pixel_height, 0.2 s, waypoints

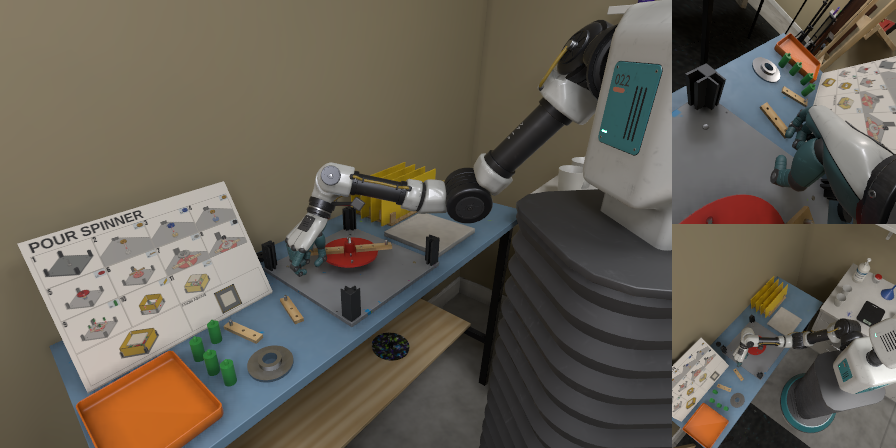R -89 510 796, 0 100 0, -67 0 -74, 17, tips 17 24 107, 17 69 108, 6 44 74, -10 40 66, -21 39 60. Base. Camera 573, -2 44 90, 100 5 0

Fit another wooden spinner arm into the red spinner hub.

R303280051500514500501t500500500i500500500m500500500r500500500l500500500 B500500500
